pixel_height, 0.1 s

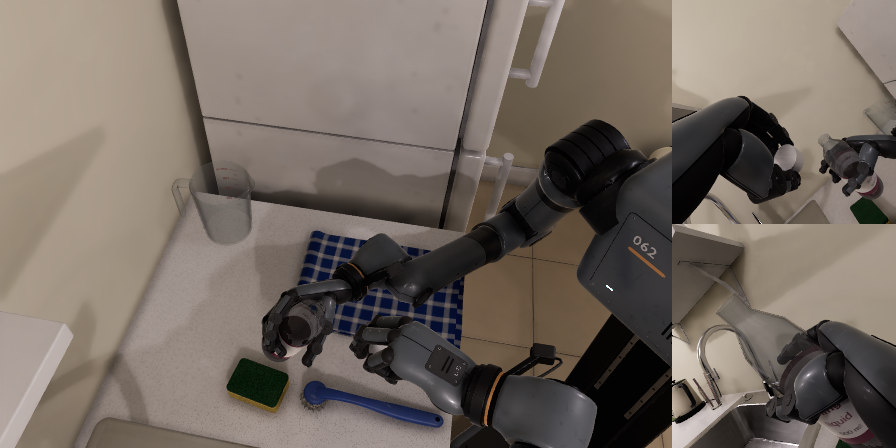R -61 824 425, -27 27 -93, -92 -36 16, 35, tips 15 22 125, 27 85 126, 6 61 124, -15 74 120. L 53 680 346, -56 77 31, 66 64 -40, 22, tips 16 -27 123, 25 -68 125, 6 -63 125, -14 -42 56. Camera 1021, 0 78 63, 100 0 0

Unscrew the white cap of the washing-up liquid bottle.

R286332198491506486485t501519497i503491500m500495499r500500500 L376353342500500500485t503473491i499517495m500510496r500500501
